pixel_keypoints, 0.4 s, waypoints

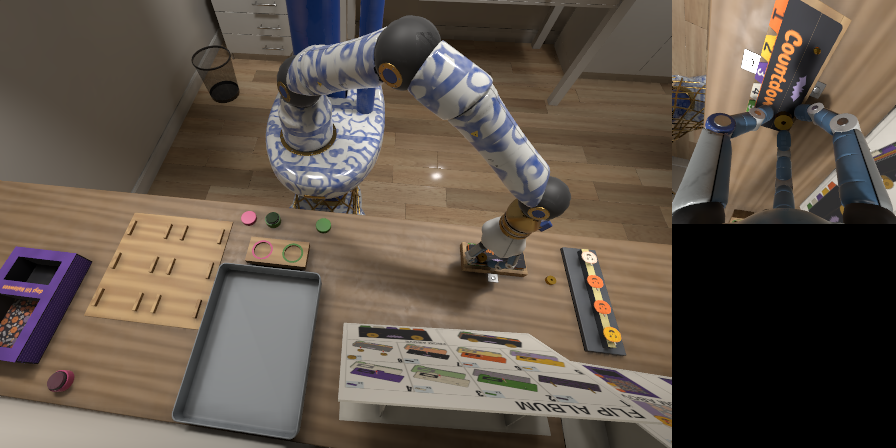R 354 78 737, 2 48 88, -25 85 -46, 30, tips 0 -23 147, 20 11 147, -20 12 147. Base. Camera 746, -2 -48 -88

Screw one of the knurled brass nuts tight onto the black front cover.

R669513498640536496651558502i500500500m500500500
